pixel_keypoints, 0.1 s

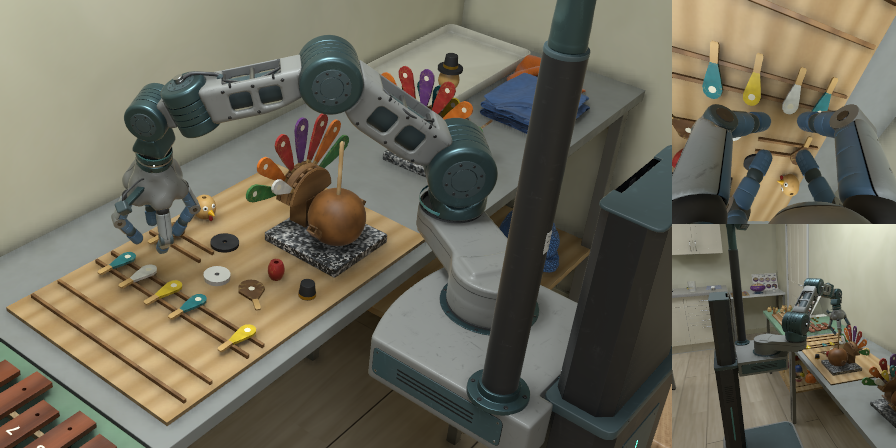R -311 13 1748, -9 72 69, -36 -67 65, 49, tips 0 -34 157, 34 0 158, 0 34 157, -34 0 157. Base. Camera 1114, 6 -83 -56

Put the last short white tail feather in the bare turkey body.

R309438513313542502311503510t500500500i501500500m500500500r501500500
